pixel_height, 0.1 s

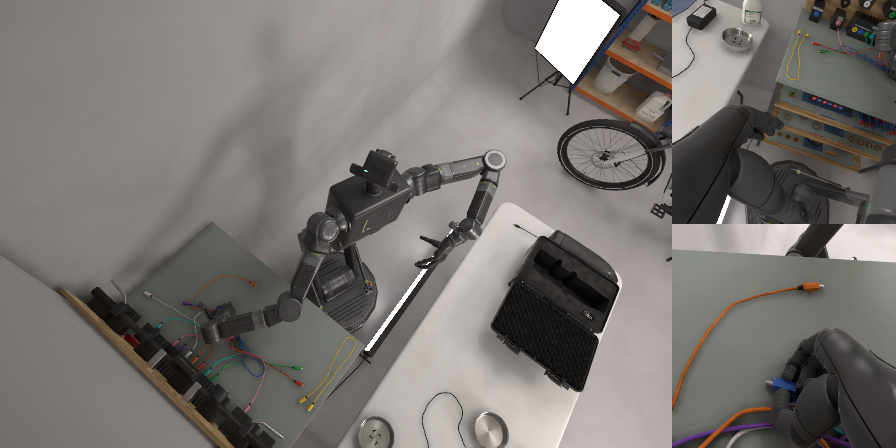R -281 1720 498, -44 84 32, 77 16 62, 2, tips 18 34 106, 19 58 108, 7 43 70, -10 41 63, -21 40 57. L 542 1462 698, -68 66 31, 18 -27 95, 96, tips 15 12 123, 21 -106 124, 4 -106 125, -13 -107 122, -28 -104 102. Base. Camera 1720, 11 87 48, 99 -13 0

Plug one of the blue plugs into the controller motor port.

R218308000500500500498t501509496i501492496m500500498r500500498l501500500 L419250258 B500500500
